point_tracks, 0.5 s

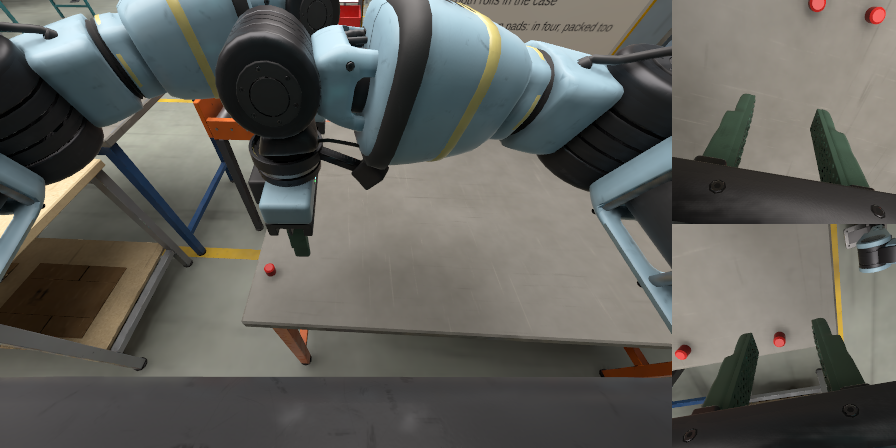R -46 13 347, 1 60 80, -2 80 -60, 45. L -40 -137 457, 0 59 80, 0 -80 59, 46. Base. Head 0 53. Camera 479, 0 -60 -80
0: (290.0, 166.2, 0.252)
1: (305.1, 214.5, 0.367)
2: (300.8, 251.3, 0.328)
10: (308.4, 84.3, 0.361)
11: (315.1, 140.6, 0.477)
12: (313.2, 162.5, 0.437)
base: (0.000, 0.000, 0.000)
head: (0.001, 0.925)

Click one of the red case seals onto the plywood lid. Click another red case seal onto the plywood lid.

0: (289.4, 166.2, 0.252)
1: (304.8, 214.5, 0.367)
2: (300.4, 251.3, 0.328)
10: (308.0, 84.4, 0.361)
11: (314.9, 140.6, 0.477)
12: (312.9, 162.5, 0.437)
base: (0.000, 0.054, 0.002)
